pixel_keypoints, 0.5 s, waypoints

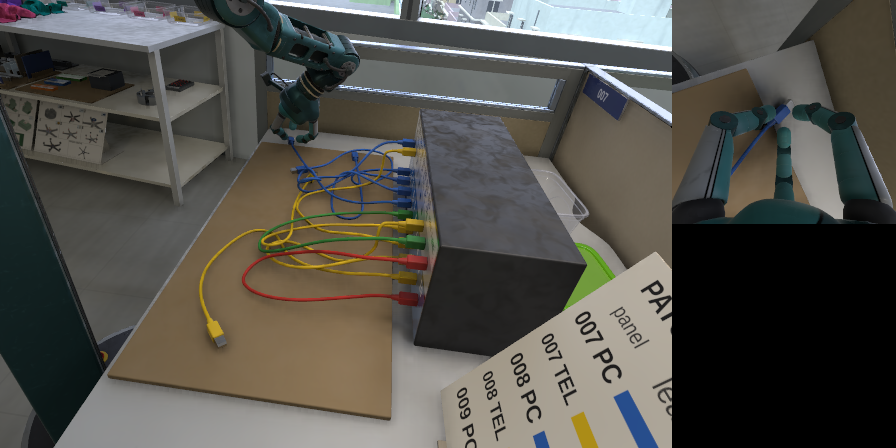R -107 -225 1023, -24 38 89, 85 -36 38, 24, tips 0 -20 152, 18 10 152, -18 10 152. Base. Camera 442, 7 -82 -57

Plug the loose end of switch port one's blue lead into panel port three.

R463324513446374510465366512t500500500i500500500m500500500 B500500500
